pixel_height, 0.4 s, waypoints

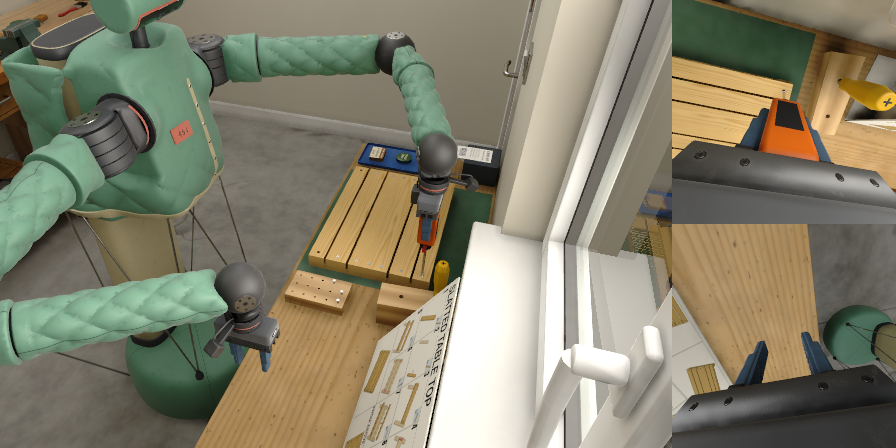R -165 877 635, 0 100 0, -95 0 31, 48. L 218 815 963, 2 100 0, -32 0 -95, 42. Base. Camera 1009, 0 64 77, 100 0 0

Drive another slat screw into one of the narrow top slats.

L427231183500500500491 B501501500
